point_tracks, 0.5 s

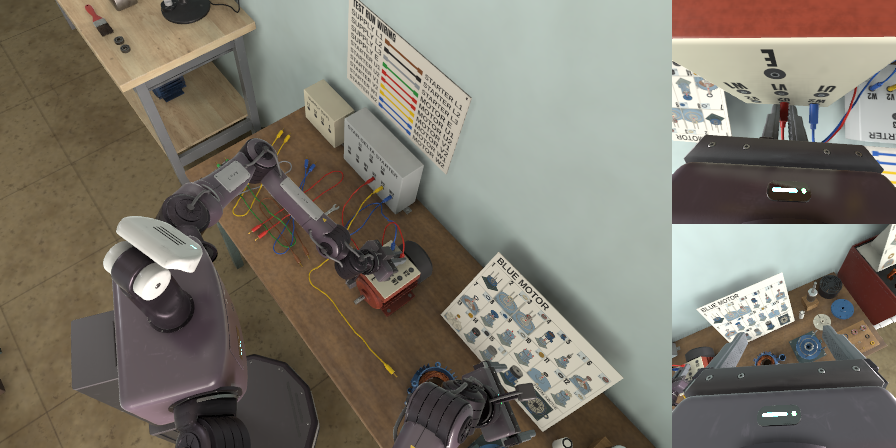R 326 324 937, 66 20 72, 26 84 -47, 110. L 184 98 1474, 70 -3 71, -48 -77 43, 11. Base. Camera 1520, 0 -49 -87
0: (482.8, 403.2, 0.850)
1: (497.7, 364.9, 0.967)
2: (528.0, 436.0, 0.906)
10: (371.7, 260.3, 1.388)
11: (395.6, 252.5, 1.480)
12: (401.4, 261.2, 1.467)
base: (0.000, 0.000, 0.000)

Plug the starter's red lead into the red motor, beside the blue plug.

0: (483.8, 403.3, 0.851)
1: (498.5, 365.1, 0.968)
2: (528.8, 436.1, 0.907)
10: (371.6, 262.3, 1.400)
11: (396.0, 256.6, 1.492)
12: (399.6, 262.2, 1.483)
